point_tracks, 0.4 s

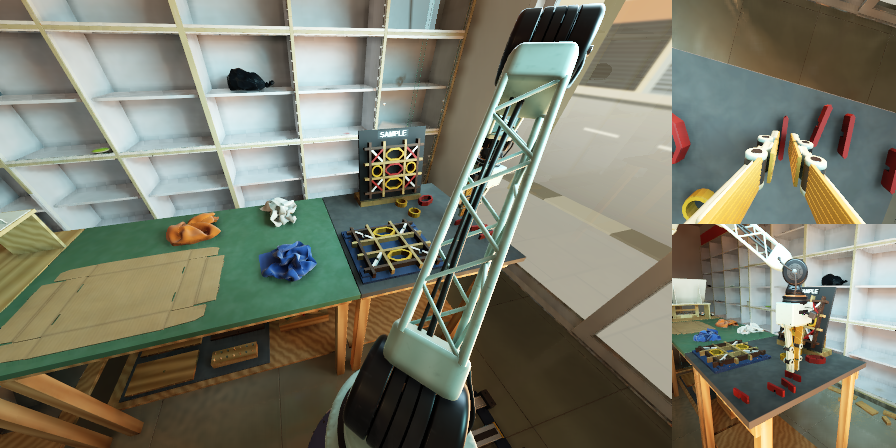R 598 -51 1036, 0 79 61, 38 56 -73, 18. Base. Camera 651, 0 -79 -61
0: (474.4, 188.9, 0.963)
1: (461.2, 209.8, 1.050)
2: (467.9, 214.2, 1.022)
base: (0.000, 0.000, 0.000)

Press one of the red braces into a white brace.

0: (473.3, 190.4, 0.968)
1: (460.3, 211.0, 1.055)
2: (466.9, 215.4, 1.027)
